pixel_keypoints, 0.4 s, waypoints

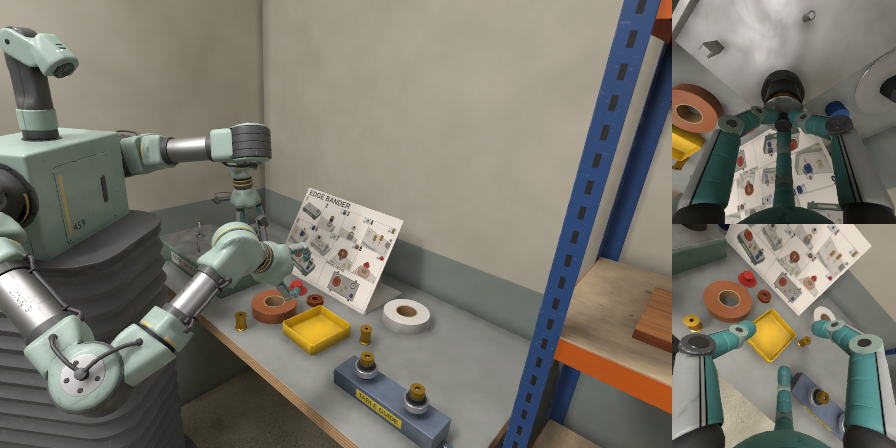R -101 108 928, 30 27 91, 91 19 -36, 72, tips 0 -44 147, 38 22 147, -38 22 147. L -284 21 1343, 4 92 40, -61 -29 74, 14, tips 0 14 145, 13 -8 146, -13 -7 145. Base. Camera 1486, 5 -93 -36

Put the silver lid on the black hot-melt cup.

R431553501437561502474576500t500500499i500500500m500499499 L410461505412511500415513508t500484491i480513486m519512488 B500500499
